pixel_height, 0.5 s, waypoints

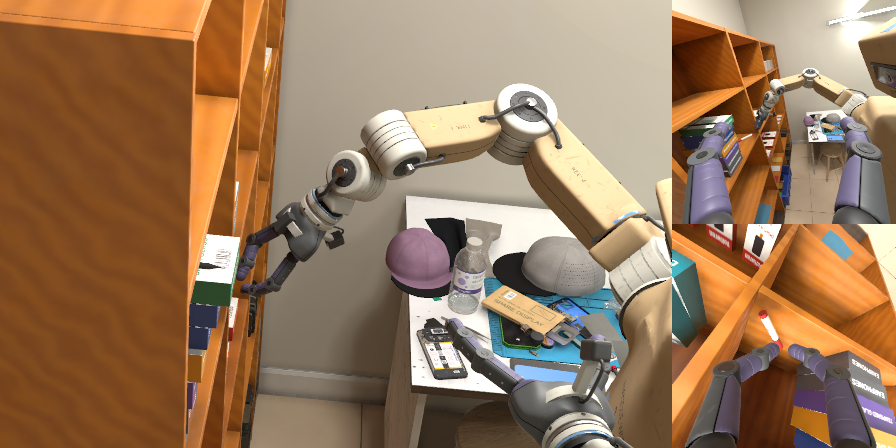R -43 970 1348, -62 78 -5, 38 24 -89, 9, tips 0 -13 146, 0 13 146. L 249 661 856, -11 7 99, 99 13 10, 126, tips 0 75 146, 0 -74 147. Camera 1066, 5 54 84, 100 -9 0

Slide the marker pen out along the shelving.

R204292066500500500491t500503499i500495498 L527337406500500500500
